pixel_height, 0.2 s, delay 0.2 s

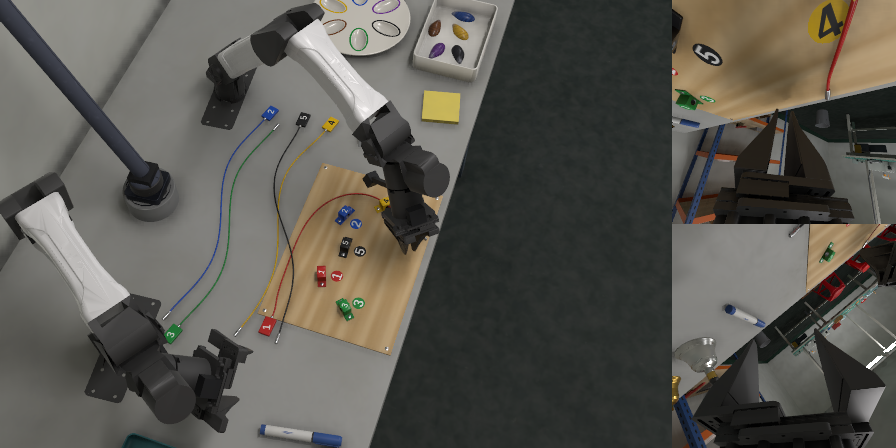R -167 1208 460, 76 63 13, 28 -51 81, 75. L 116 1304 741, 20 82 -53, 93 0 37, 16. Camera 1340, -1 86 52, 100 1 0

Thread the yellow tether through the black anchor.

R238373132 L371252063495526499501
